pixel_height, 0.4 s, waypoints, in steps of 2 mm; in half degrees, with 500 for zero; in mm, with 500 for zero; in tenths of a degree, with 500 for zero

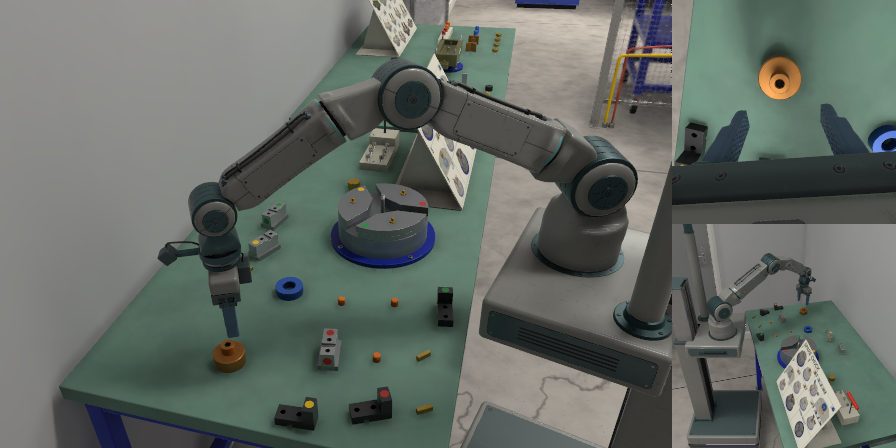R -213 728 824, 1 100 1, -18 0 98, 72. Base. Camera 1679, -2 55 84, 100 4 0

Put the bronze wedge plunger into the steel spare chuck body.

R224330459499499501478
